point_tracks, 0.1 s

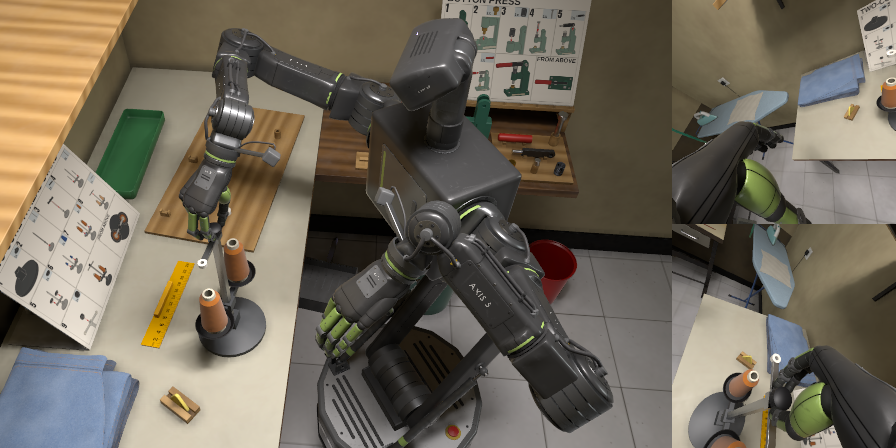R -237 8 1253, -3 65 76, -55 62 -56, 22, tips 14 27 124, 24 63 125, 6 66 125, -10 42 57, -22 42 51. L 31 156 1012, -2 65 76, 89 -33 31, 96, tips 15 12 123, 21 -106 124, 4 -106 125, -13 -107 122, -28 -104 102. Base. Camera 1311, 2 -66 -75
0: (205.6, 184.1, 1.163)
1: (220.4, 220.5, 1.265)
2: (206.2, 234.1, 1.242)
3: (0.014, 0.027, 0.124)
4: (0.024, 0.063, 0.125)
5: (0.006, 0.066, 0.125)
6: (-0.010, 0.042, 0.057)
7: (-0.022, 0.042, 0.051)
10: (358.3, 277.5, 0.921)
11: (386.7, 308.5, 1.029)
12: (321.6, 336.5, 0.994)
13: (0.015, 0.012, 0.123)
14: (0.021, -0.106, 0.124)
15: (0.004, -0.106, 0.125)
16: (-0.013, -0.107, 0.122)
17: (-0.028, -0.104, 0.102)
base: (0.000, 0.000, 0.000)

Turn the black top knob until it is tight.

0: (205.3, 183.7, 1.160)
1: (219.7, 224.2, 1.255)
2: (206.8, 229.7, 1.246)
3: (0.016, 0.040, 0.121)
4: (0.023, 0.055, 0.123)
5: (0.006, 0.060, 0.123)
6: (-0.011, 0.042, 0.056)
10: (358.4, 277.6, 0.921)
11: (386.8, 308.6, 1.030)
12: (321.6, 336.5, 0.994)
